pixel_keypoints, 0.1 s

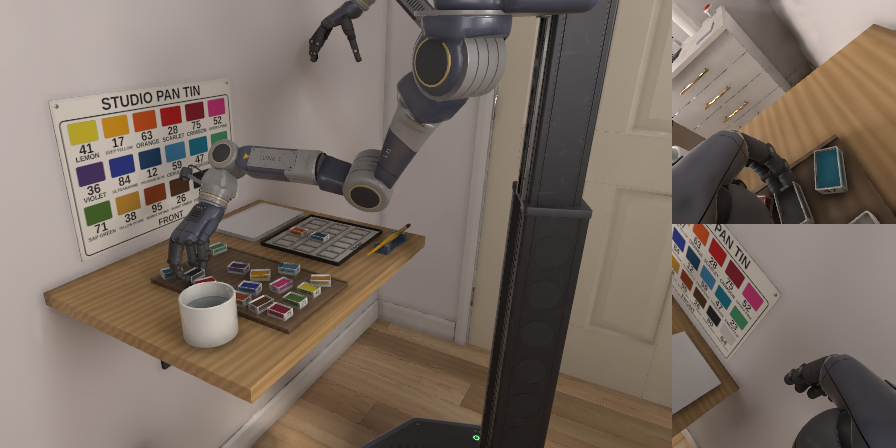R -1 -432 1304, 0 93 37, -98 -7 17, 96, tips 15 -12 123, 21 106 124, 4 106 125, -13 107 122, -28 104 102. L -290 94 1017, -1 93 36, 51 -30 81, 34, tips 15 -22 124, 23 -71 126, 7 -71 125, -9 -40 62, -21 -39 56. Base. Camera 495, 0 -93 -37

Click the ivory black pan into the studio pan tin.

R499175500521251500477250500 L351474495365552490350563502t502472492i498516496m499515495r500500497l501499498 B500500500
